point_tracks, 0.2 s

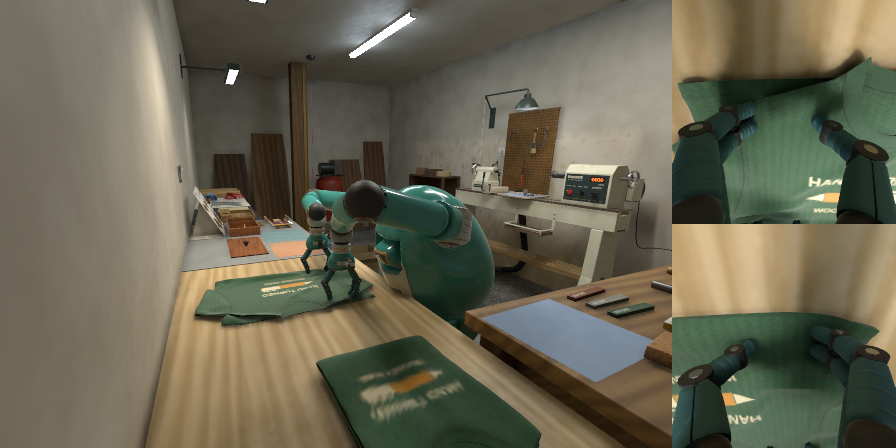R -74 181 1294, 0 97 22, 93 -8 36, 61, tips 0 -40 145, 12 38 146, -12 38 146. L 17 231 1066, 0 98 22, -93 8 -36, 60, tips 0 40 145, 12 -38 146, -12 -38 146. Base. Camera 474, 0 -98 -21
0: (316.2, 239.3, 1.267)
1: (307.0, 269.4, 1.279)
2: (326.0, 266.8, 1.308)
3: (0.000, -0.040, 0.145)
4: (0.012, 0.038, 0.146)
5: (-0.012, 0.038, 0.146)
10: (340.3, 258.2, 1.040)
11: (328.8, 294.7, 1.052)
12: (351.2, 290.9, 1.080)
13: (0.000, 0.040, 0.145)
14: (0.012, -0.038, 0.146)
15: (-0.012, -0.038, 0.146)
base: (0.000, 0.000, 0.000)

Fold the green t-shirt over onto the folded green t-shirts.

0: (316.1, 239.8, 1.267)
1: (306.8, 269.9, 1.280)
2: (325.7, 267.3, 1.308)
3: (0.000, -0.039, 0.145)
4: (0.012, 0.039, 0.147)
5: (-0.012, 0.038, 0.147)
10: (340.3, 258.9, 1.041)
11: (328.8, 295.3, 1.052)
12: (351.1, 291.6, 1.081)
13: (0.000, 0.039, 0.145)
14: (0.012, -0.038, 0.147)
15: (-0.012, -0.039, 0.147)
